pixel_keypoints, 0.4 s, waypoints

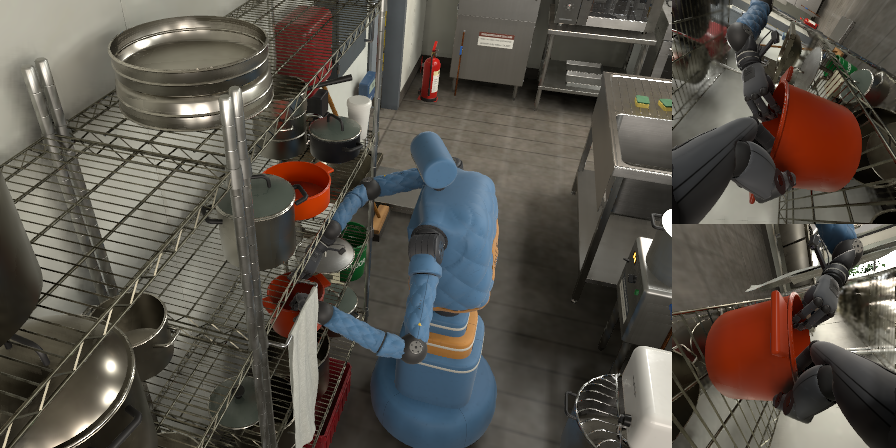R -143 201 2123, -63 59 51, -17 53 -83, 0, tips 17 38 123, 24 51 124, 6 58 125, -14 65 121. L -136 314 1978, -53 58 62, 6 76 -65, 0, tips 17 -34 123, 24 -47 123, 6 -52 124, -14 -43 56. Camera 2314, 1 -80 -61

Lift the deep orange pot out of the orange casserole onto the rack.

R480556503461581501460584505t504522490i500492496m500488494r500496499 L477612503460641503460634502t505479492i499509495m500515491r500500500
